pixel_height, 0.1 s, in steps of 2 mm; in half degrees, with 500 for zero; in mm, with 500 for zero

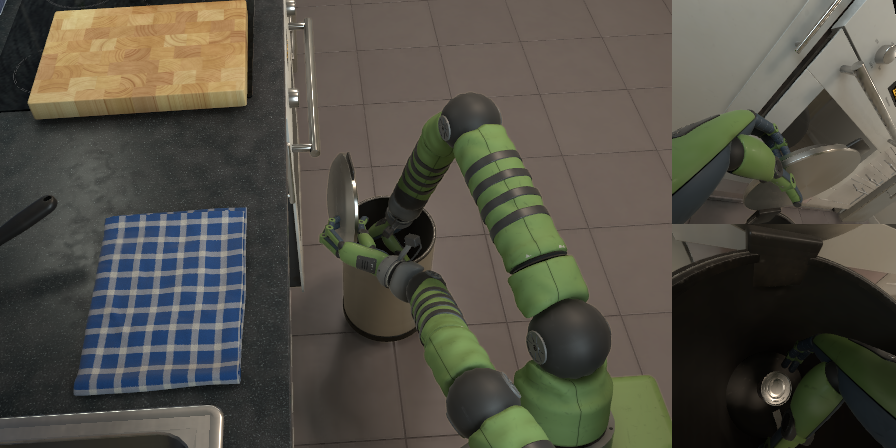R 100 1450 1110, 24 93 -28, -76 36 54, 105, tips 15 -19 143, 23 101 144, 6 101 144. L 2 1188 1030, -16 26 95, 99 10 13, 43, tips 15 -11 147, 23 -69 143, 6 -69 144. Camera 1624, -2 76 65, 100 2 0

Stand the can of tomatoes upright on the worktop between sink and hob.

R391271079500500500501t500500501i500500500m500500500 L350222218500501499485t500493501i499509498m500505499
